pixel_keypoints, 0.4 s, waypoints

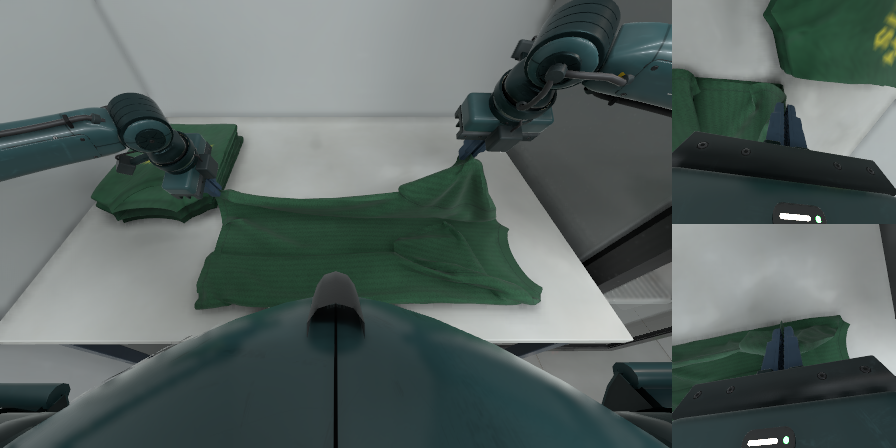R 241 -131 457, 2 24 97, 100 4 -3, 4. L -266 -76 547, 2 31 95, 2 -95 31, 3. Base. Head 0 52. Camera 1279, 0 -62 -79

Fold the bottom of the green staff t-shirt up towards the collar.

R650306635613366605622367606 L354378561383428541382437542 B500500500 E500500
